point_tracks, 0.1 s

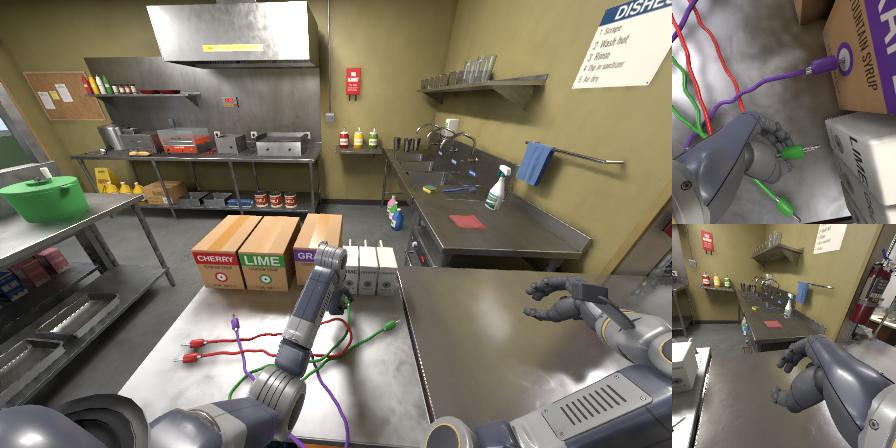R 405 160 459, -20 42 88, 64 -63 44, 30, tips 15 24 124, 23 69 126, 6 69 125, -10 40 66, -21 39 60. L 36 251 728, 64 46 62, 70 -67 -23, 13, tips 13 -33 124, 25 -61 126, 5 -60 125, -10 -43 56, -22 -42 51. Base. Camera 638, 0 -87 -49
0: (607.5, 292.7, 0.353)
1: (529.8, 311.0, 0.448)
2: (535.8, 292.0, 0.470)
3: (0.015, 0.024, 0.124)
4: (0.023, 0.069, 0.126)
5: (0.006, 0.069, 0.125)
6: (-0.010, 0.040, 0.066)
7: (-0.021, 0.039, 0.060)
10: (321.2, 289.9, 0.654)
11: (349.8, 297.1, 0.725)
12: (342.6, 303.1, 0.732)
13: (0.013, -0.033, 0.124)
14: (0.025, -0.061, 0.126)
15: (0.005, -0.060, 0.125)
16: (-0.010, -0.043, 0.056)
17: (-0.022, -0.042, 0.051)
base: (0.000, 0.000, 0.000)

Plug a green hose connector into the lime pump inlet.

0: (607.4, 292.7, 0.353)
1: (529.7, 311.0, 0.448)
2: (535.7, 291.9, 0.470)
4: (0.024, 0.069, 0.125)
7: (-0.021, 0.039, 0.059)
10: (321.2, 288.5, 0.658)
11: (348.4, 297.4, 0.728)
12: (344.0, 301.1, 0.733)
13: (0.017, -0.056, 0.116)
14: (0.022, -0.048, 0.121)
15: (0.005, -0.049, 0.121)
16: (-0.010, -0.044, 0.055)
17: (-0.021, -0.041, 0.051)
